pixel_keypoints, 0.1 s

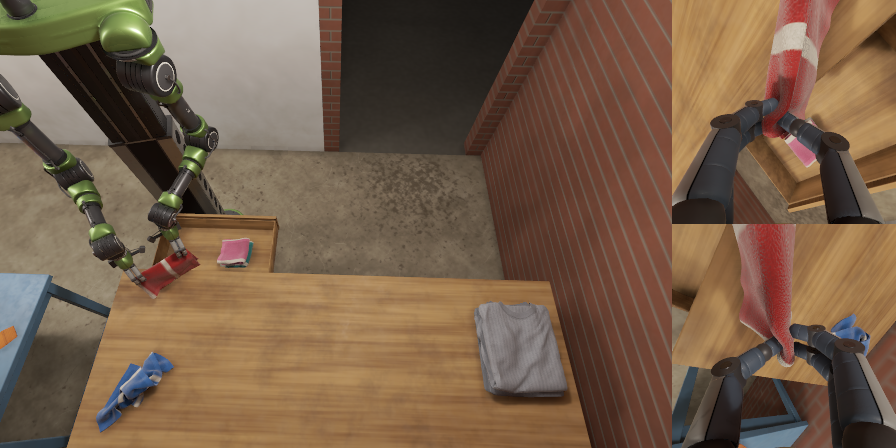R -778 215 1413, 21 74 64, 58 43 -69, 3, tips 0 -7 143, 12 14 145, -12 13 146. L -641 115 1465, 12 79 60, -58 -43 69, 0, tips 0 0 143, 12 -14 149, -12 -20 144. Base. Camera 2293, 0 -46 -89

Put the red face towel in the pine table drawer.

R290534515305566509305568515t500522487i500483492m500479491 L338501507348535503348537507t500479486i500532485m500509497 B500500500
